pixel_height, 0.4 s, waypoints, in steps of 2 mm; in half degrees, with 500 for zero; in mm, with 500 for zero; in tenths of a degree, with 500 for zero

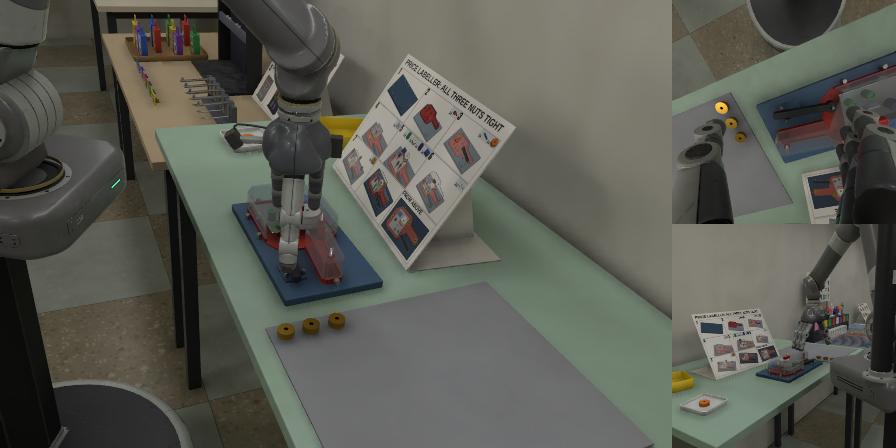R -25 476 792, 0 100 -1, 1 1 100, 152, tips 0 -92 176, 30 91 178, 0 90 179, -30 90 178. Base. Camera 1450, 5 51 86, 100 -9 0

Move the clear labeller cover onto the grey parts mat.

R294200487501567500499t500500500i500500500m500500500r500500500
